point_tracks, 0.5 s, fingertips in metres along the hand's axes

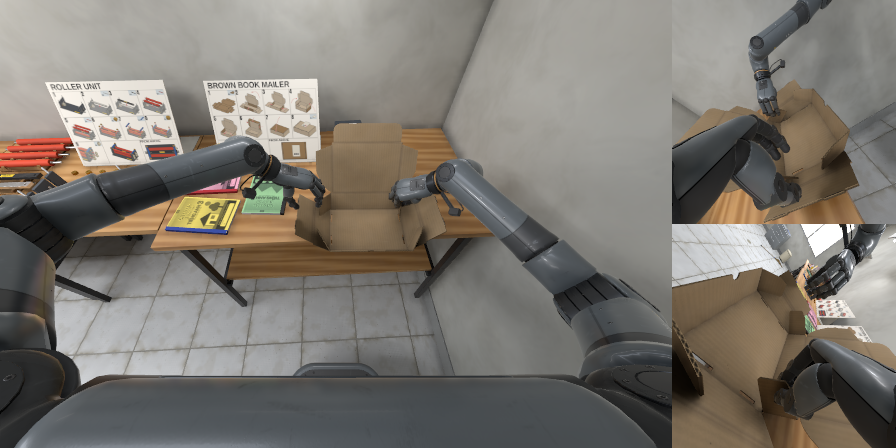R 212 -67 764, -1 26 97, -100 -9 2, 0, tips 17 39 122, 24 52 125, 6 53 123, -13 49 119. L -85 -60 669, 12 56 82, -98 21 0, 45, tips 17 -16 124, 26 -78 125, 6 -77 125, -15 -77 121. Base. Head 0 54. Camera 647, 0 -59 -81
0: (411.2, 187.7, 0.648)
1: (402.4, 202.8, 0.764)
2: (396.3, 202.3, 0.764)
3 thumb: (0.017, 0.039, 0.122)
4 index: (0.024, 0.052, 0.125)
5 middle: (0.006, 0.053, 0.123)
6 ring: (-0.013, 0.049, 0.119)
10: (294.7, 171.4, 0.571)
11: (294.6, 204.6, 0.669)
12: (316.6, 199.8, 0.670)
13 thumb: (0.017, -0.016, 0.124)
14 index: (0.026, -0.078, 0.125)
15 middle: (0.006, -0.077, 0.125)
16 ring: (-0.015, -0.077, 0.121)
base: (0.000, 0.000, 0.000)
head: (-0.001, 0.944)

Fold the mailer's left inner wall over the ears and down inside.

0: (411.0, 188.1, 0.651)
1: (402.4, 203.4, 0.767)
2: (396.3, 202.9, 0.767)
3 thumb: (0.023, 0.075, 0.103)
4 index: (0.022, 0.027, 0.112)
5 middle: (0.006, 0.044, 0.119)
6 ring: (-0.013, 0.048, 0.118)
10: (259.9, 189.5, 0.603)
11: (268.9, 218.9, 0.703)
12: (288.6, 209.8, 0.705)
16 ring: (-0.015, -0.078, 0.121)
